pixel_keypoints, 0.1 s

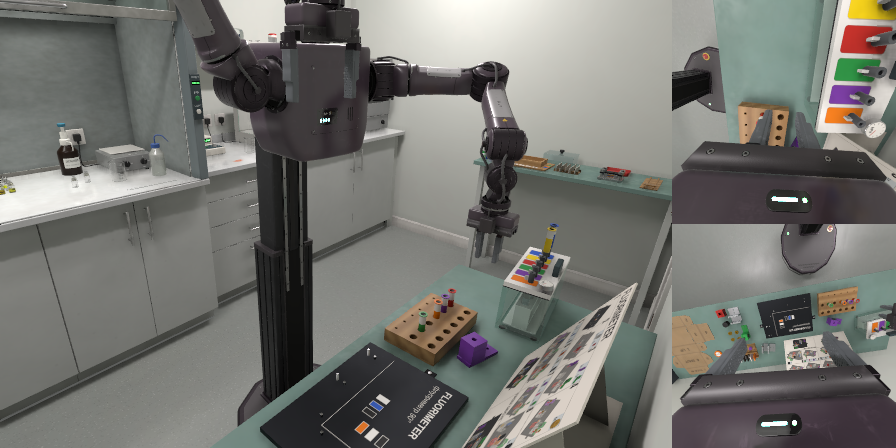R -21 -210 647, -2 92 38, 74 -25 63, 110. L 386 80 1044, -1 92 38, 76 26 -60, 33. Base. Camera 639, 2 -92 -38

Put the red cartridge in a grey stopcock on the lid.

R486176500453305500515300500 L638500503641569502622559503 B500500500
